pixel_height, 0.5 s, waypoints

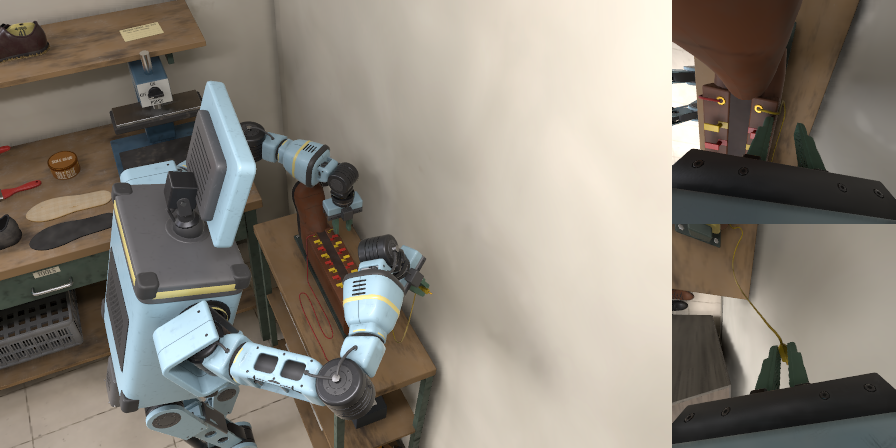R 207 1225 953, 54 82 17, 51 -48 71, 11. L 22 1460 1369, 0 100 -1, 93 1 38, 30. Base. Camera 1617, 0 73 69, 100 0 0

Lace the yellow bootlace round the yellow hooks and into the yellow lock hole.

R434258517507486466489 L341227156 B500500500
